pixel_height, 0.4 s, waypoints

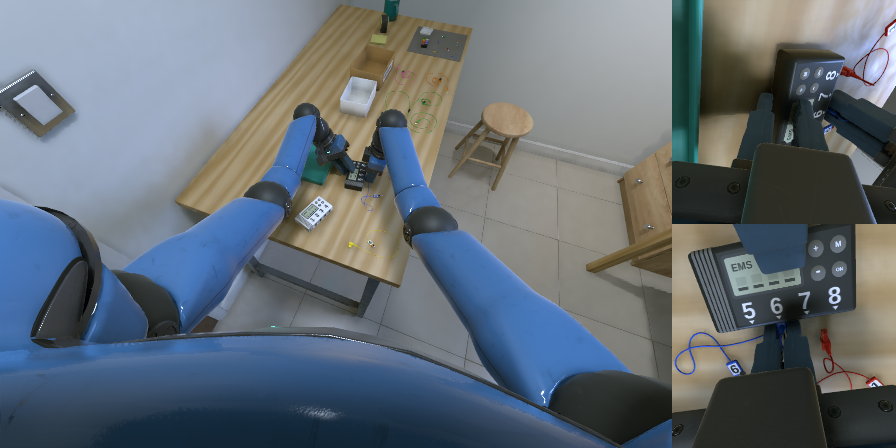R 114 687 565, -13 99 4, 24 0 97, 7. L 40 680 594, 55 83 -13, 80 -56 -21, 21. Camera 708, 0 87 49, 100 0 0

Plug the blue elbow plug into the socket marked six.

R370176019500500502512 L347172010500500503498
